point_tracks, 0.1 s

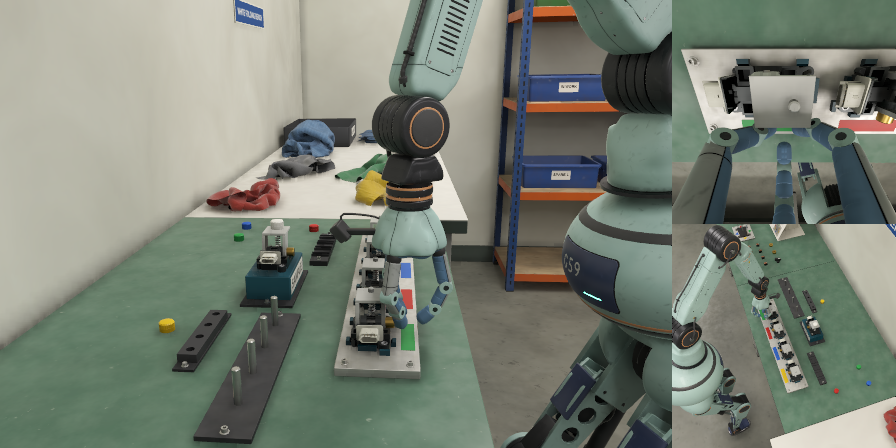R 98 120 779, 3 96 27, 59 -23 78, 22, tips 0 -19 146, 17 10 146, -16 10 146. Base. Camera 364, -2 -96 -27
0: (408.0, 226.6, 0.747)
1: (399.5, 317.4, 0.763)
2: (414.6, 306.7, 0.795)
3: (0.000, -0.019, 0.146)
4: (0.017, 0.010, 0.146)
5: (-0.016, 0.010, 0.146)
base: (0.000, 0.000, 0.000)

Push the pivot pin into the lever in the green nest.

0: (409.8, 226.0, 0.746)
1: (401.2, 316.9, 0.762)
2: (416.3, 306.2, 0.794)
3: (0.000, -0.019, 0.147)
4: (0.017, 0.009, 0.146)
5: (-0.016, 0.009, 0.146)
